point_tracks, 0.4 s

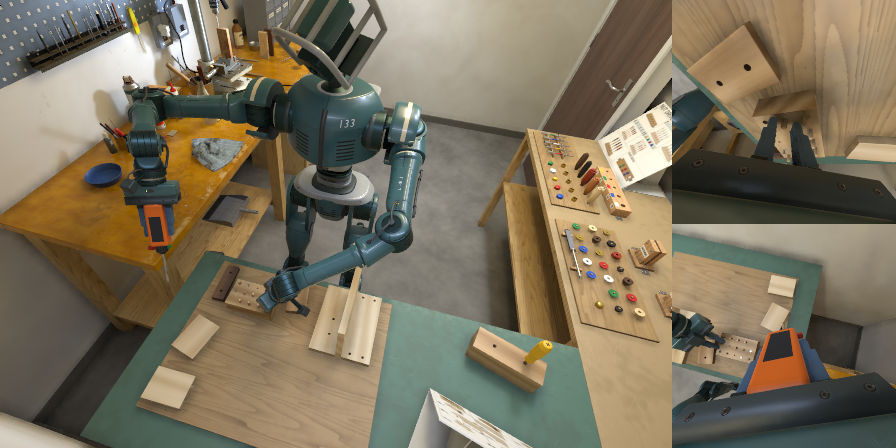R -436 16 813, -3 94 35, -97 5 -22, 42. L -197 229 1009, -35 35 87, -71 50 -50, 20. Base. Camera 978, 5 -67 -74
0: (150.6, 181.8, 0.771)
1: (172.0, 228.8, 0.819)
2: (144.7, 230.1, 0.806)
10: (278.6, 291.0, 0.905)
11: (265.3, 301.9, 0.999)
12: (275.8, 293.9, 1.019)
base: (0.000, 0.000, 0.000)

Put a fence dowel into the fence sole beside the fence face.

0: (150.7, 181.3, 0.770)
1: (169.9, 228.5, 0.818)
2: (146.9, 229.6, 0.806)
10: (278.8, 291.1, 0.906)
11: (268.1, 300.1, 1.005)
12: (273.3, 296.1, 1.015)
